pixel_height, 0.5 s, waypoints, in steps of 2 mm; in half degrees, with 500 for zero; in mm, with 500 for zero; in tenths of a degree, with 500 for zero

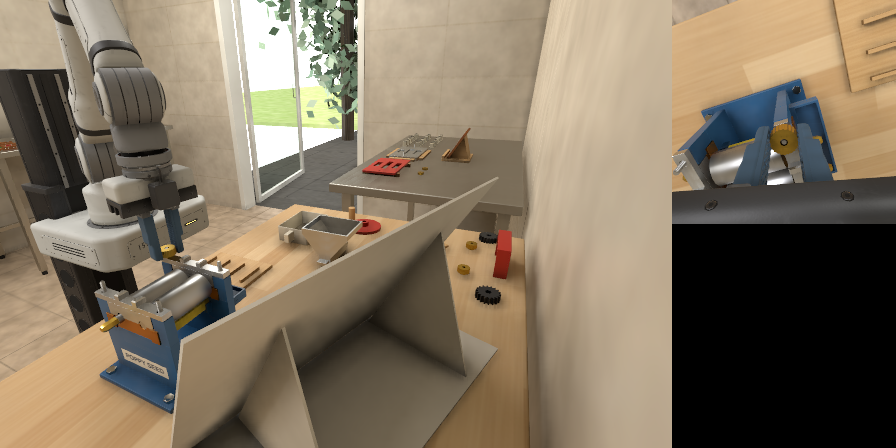R -271 247 493, 0 100 0, 62 0 78, 23. Base. Camera 1245, -1 39 92, 100 2 0

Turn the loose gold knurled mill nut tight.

R166246499500500500515 B500500500
